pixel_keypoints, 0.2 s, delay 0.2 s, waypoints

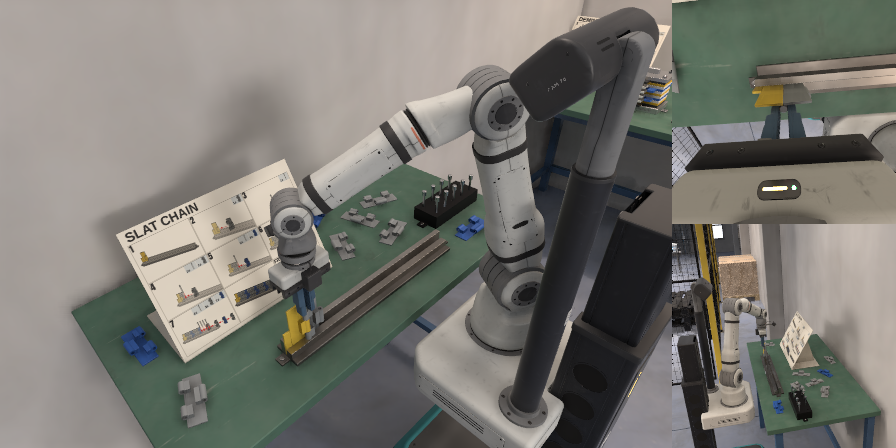R -61 164 911, 7 82 57, 73 -43 53, 11. Base. Camera 782, -6 -81 -58

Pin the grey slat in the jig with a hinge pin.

R463553500465625504473618498 B500500499
